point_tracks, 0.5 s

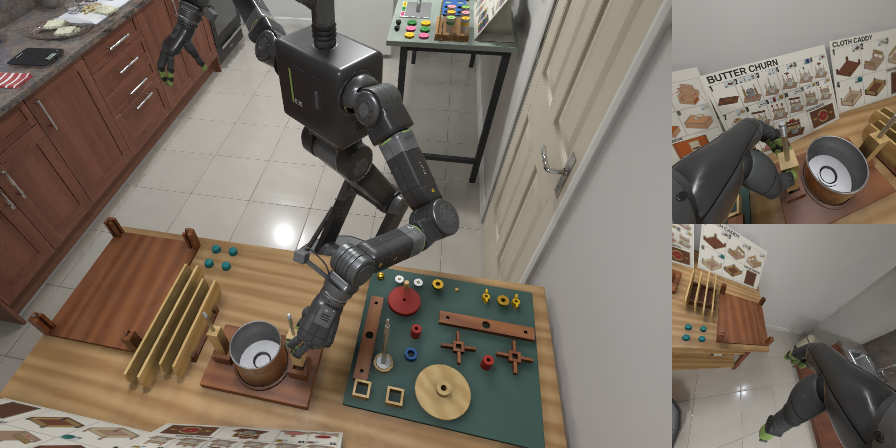R -447 -447 1240, 4 67 74, -74 52 -42, 96, tips 15 -12 123, 21 106 124, 4 106 125, -13 107 122, -28 104 102. L -90 251 913, -45 51 73, 22 -73 64, 20, tips 15 -27 124, 24 -62 126, 7 -63 125, -10 -43 56, -22 -42 51. Base. Camera 1042, -4 -67 -74
0: (172.4, 33.1, 1.150)
1: (202.8, 66.6, 1.264)
2: (168.0, 80.7, 1.215)
3: (0.015, -0.012, 0.123)
4: (0.021, 0.106, 0.124)
5: (0.004, 0.106, 0.125)
6: (-0.013, 0.107, 0.122)
7: (-0.028, 0.104, 0.102)
10: (317.0, 318.6, 0.825)
11: (296.7, 328.9, 0.926)
12: (291.5, 345.5, 0.900)
13: (0.015, -0.027, 0.124)
14: (0.024, -0.062, 0.126)
15: (0.007, -0.063, 0.125)
16: (-0.010, -0.043, 0.056)
17: (-0.022, -0.042, 0.051)
base: (0.000, 0.000, 0.000)

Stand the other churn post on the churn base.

0: (172.5, 33.0, 1.150)
1: (202.9, 66.5, 1.264)
2: (168.1, 80.7, 1.215)
10: (316.6, 320.1, 0.831)
11: (295.4, 333.2, 0.926)
12: (292.1, 343.6, 0.910)
13: (0.018, -0.054, 0.114)
14: (0.022, -0.046, 0.120)
15: (0.006, -0.050, 0.119)
16: (-0.011, -0.043, 0.055)
17: (-0.022, -0.042, 0.050)
